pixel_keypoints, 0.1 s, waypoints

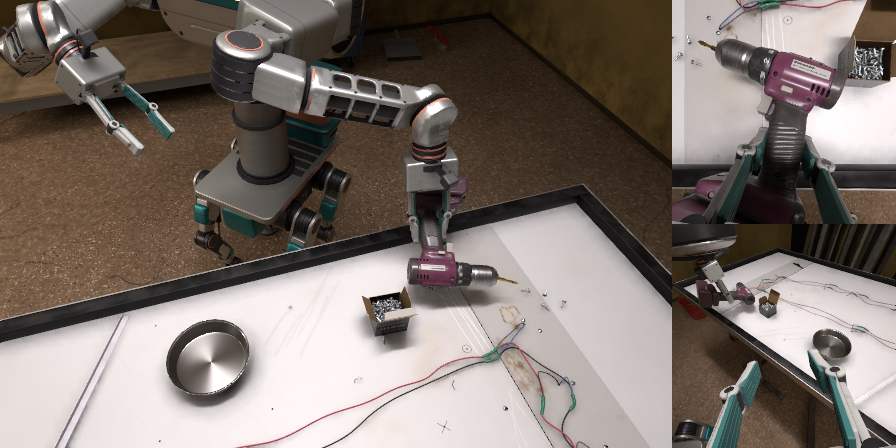R -346 -163 882, 68 73 11, -44 52 -73, 66. L 195 16 997, 11 82 56, -99 12 1, 43. Camera 844, 1 -68 -74

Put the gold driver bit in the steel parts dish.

R268295501331356501297382501 L586435525569509521594512513
